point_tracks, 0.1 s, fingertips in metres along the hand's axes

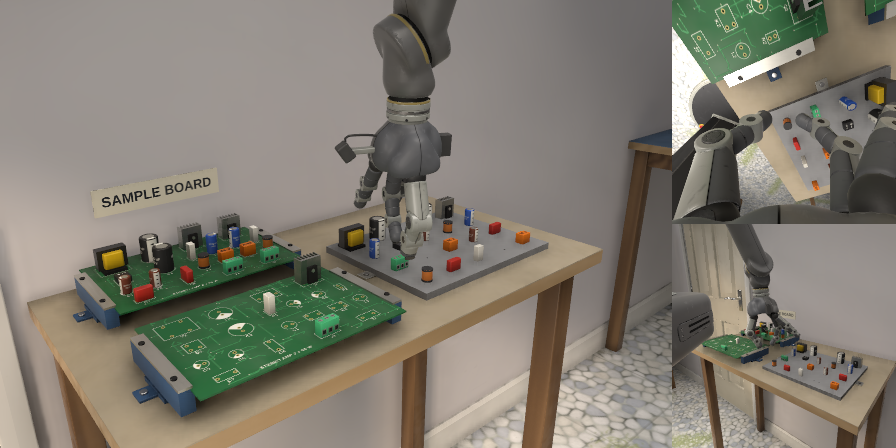R 99 18 879, 0 92 39, -24 -38 89, 32, tips 0 -29 176, 30 124 157, 0 26 178, -30 125 157. Base. Camera 404, -2 -94 -34
0: (404.9, 157.1, 0.832)
1: (407.4, 241.9, 0.856)
2: (395.7, 228.0, 0.902)
3 thumb: (0.000, -0.029, 0.176)
4 index: (0.030, 0.124, 0.157)
5 middle: (0.000, 0.026, 0.178)
6 ring: (-0.030, 0.125, 0.157)
base: (0.000, 0.000, 0.000)

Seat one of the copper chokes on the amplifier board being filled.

0: (427.9, 170.6, 0.861)
1: (429.1, 252.3, 0.886)
2: (419.4, 237.7, 0.933)
3 thumb: (0.000, -0.028, 0.176)
5 middle: (0.000, 0.027, 0.178)
6 ring: (-0.030, 0.124, 0.157)
